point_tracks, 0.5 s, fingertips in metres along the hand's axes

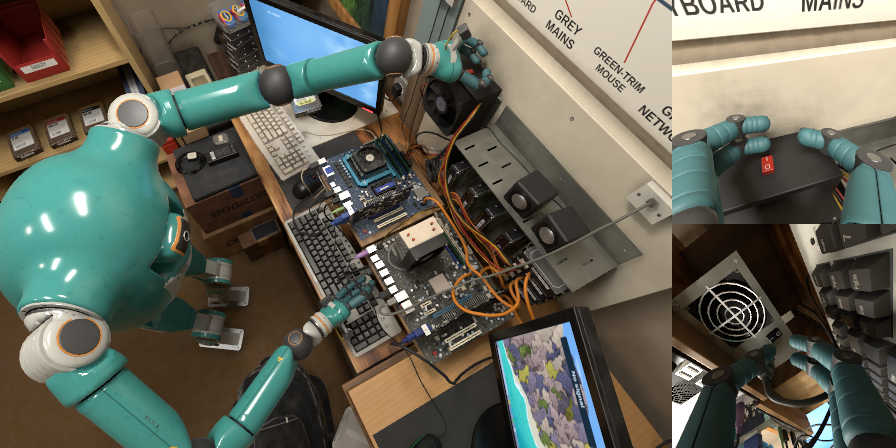R 81 161 945, 73 -54 42, -45 8 89, 14, tips 0 -17 146, 12 14 147, -12 14 147. L 328 -347 779, 92 -10 37, 22 93 -29, 26, tips 0 22 129, 12 -21 131, -12 -21 130. Base. Camera 1776, 2 -42 -91
0: (332.2, 312.7, 0.895)
1: (369.0, 284.0, 0.930)
2: (362.1, 283.2, 0.960)
3 thumb: (0.000, -0.017, 0.146)
4 index: (0.012, 0.014, 0.147)
5 middle: (-0.012, 0.014, 0.147)
10: (440.7, 60.3, 0.734)
11: (489.1, 72.5, 0.772)
12: (481.8, 55.6, 0.785)
13 thumb: (0.000, 0.022, 0.129)
14 index: (0.012, -0.021, 0.131)
15 middle: (-0.012, -0.021, 0.130)
base: (0.000, 0.000, 0.000)

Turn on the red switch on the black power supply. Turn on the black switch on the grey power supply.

0: (334.4, 311.7, 0.897)
1: (370.7, 283.1, 0.933)
2: (364.2, 282.3, 0.962)
3 thumb: (0.000, -0.015, 0.145)
5 middle: (-0.012, 0.015, 0.147)
10: (440.7, 60.4, 0.734)
11: (489.0, 72.6, 0.772)
12: (481.8, 55.6, 0.785)
15 middle: (-0.012, -0.020, 0.131)
